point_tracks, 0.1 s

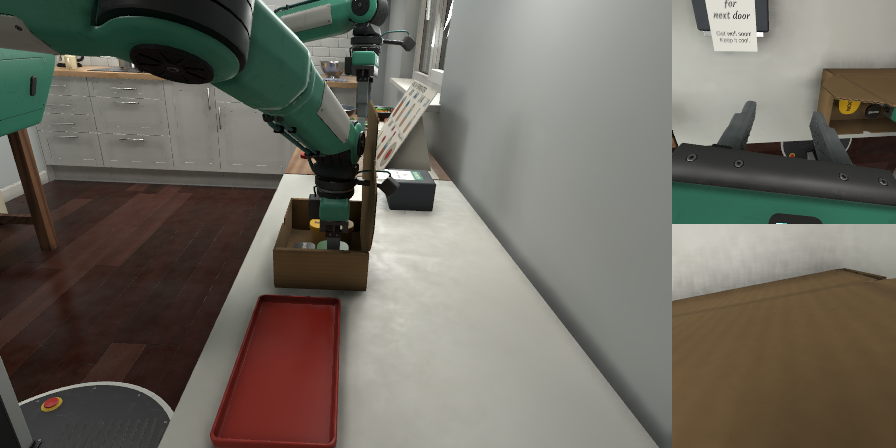R -5 58 733, -3 91 41, -2 41 -91, 70. L 63 -256 916, -2 95 31, -17 30 -94, 60. Base. Camera 383, 4 -91 -41
0: (334.4, 192.6, 0.684)
1: (332.9, 243.6, 0.774)
2: (331.6, 267.7, 0.692)
10: (365.2, 52.9, 0.879)
11: (361.0, 110.8, 0.878)
12: (364.8, 109.5, 0.954)
base: (0.000, 0.000, 0.000)

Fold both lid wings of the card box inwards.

0: (334.1, 190.5, 0.682)
1: (332.8, 241.8, 0.772)
2: (331.4, 265.8, 0.690)
10: (365.1, 52.6, 0.878)
11: (360.9, 110.7, 0.878)
12: (364.8, 109.2, 0.953)
